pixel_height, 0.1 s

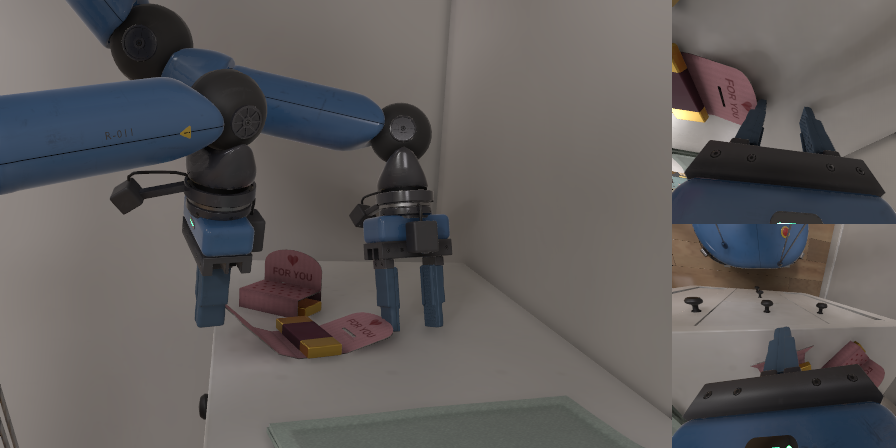R -124 232 716, -10 96 24, -40 -26 88, 0. L 103 257 804, 10 97 -24, 91 0 40, 48. Camera 275, 1 18 98, 100 -5 0

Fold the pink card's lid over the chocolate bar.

R228294061500500500501 L411318018500500500501
